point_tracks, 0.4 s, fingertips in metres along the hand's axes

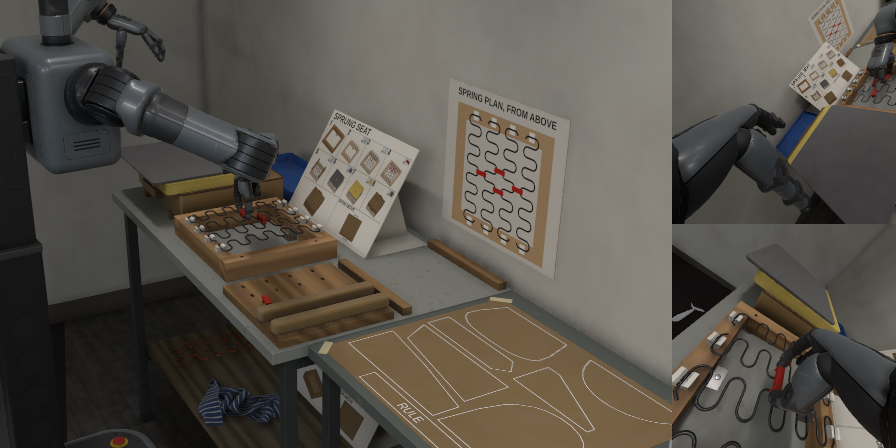R -228 -35 2405, -1 92 39, -34 -37 87, 20, tips 17 20 123, 25 68 125, 6 45 64, -13 42 57. L -545 -456 2653, 16 90 40, -98 18 0, 96, tips 17 13 122, 29 -106 123, 6 -107 125, -18 -107 121. Base. Camera 960, 1 -93 -38
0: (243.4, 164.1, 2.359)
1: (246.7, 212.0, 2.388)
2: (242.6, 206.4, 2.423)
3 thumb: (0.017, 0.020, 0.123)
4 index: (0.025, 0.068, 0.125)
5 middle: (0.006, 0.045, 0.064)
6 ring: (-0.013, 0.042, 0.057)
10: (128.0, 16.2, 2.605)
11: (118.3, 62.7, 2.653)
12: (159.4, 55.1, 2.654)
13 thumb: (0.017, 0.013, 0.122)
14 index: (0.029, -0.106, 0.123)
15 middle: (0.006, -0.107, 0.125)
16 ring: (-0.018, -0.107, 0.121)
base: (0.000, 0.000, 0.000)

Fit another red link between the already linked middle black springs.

0: (244.5, 170.2, 2.367)
1: (246.5, 217.0, 2.401)
2: (243.9, 213.5, 2.423)
3 thumb: (0.020, 0.034, 0.121)
4 index: (0.024, 0.055, 0.121)
6 ring: (-0.013, 0.041, 0.057)
10: (128.1, 16.2, 2.605)
11: (118.4, 62.7, 2.653)
12: (159.5, 55.1, 2.654)
